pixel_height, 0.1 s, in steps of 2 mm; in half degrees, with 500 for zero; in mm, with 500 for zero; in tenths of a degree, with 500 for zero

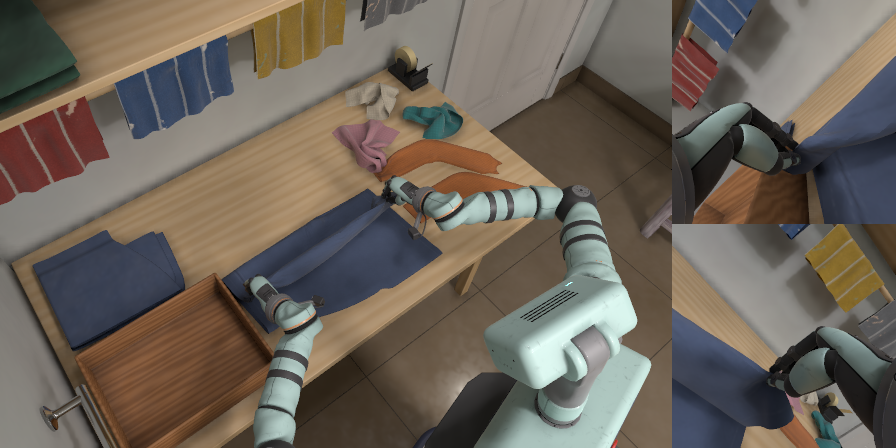R 142 1111 839, -32 87 38, -57 -50 65, 0, tips 14 29 104, 18 41 105, 4 37 105. L -169 1168 603, -35 87 34, 62 49 -61, 1, tips 12 -27 104, 18 -42 105, 3 -41 106. Base. Camera 2052, 1 83 56, 100 -2 0

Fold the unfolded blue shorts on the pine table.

R392205461510502509500t503535481i496478487m501490493 L256292440510500510499t506465482i496525485m502512493 B500500500
